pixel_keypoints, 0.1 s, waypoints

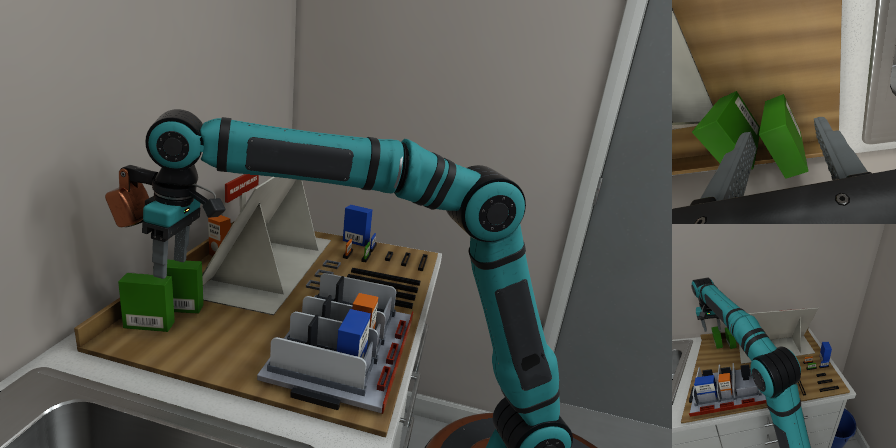R -293 68 869, -18 91 38, -21 34 -92, 58. Base. Camera 554, 6 -93 -36

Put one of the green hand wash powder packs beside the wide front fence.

R316461526320539522302567523 B500500500
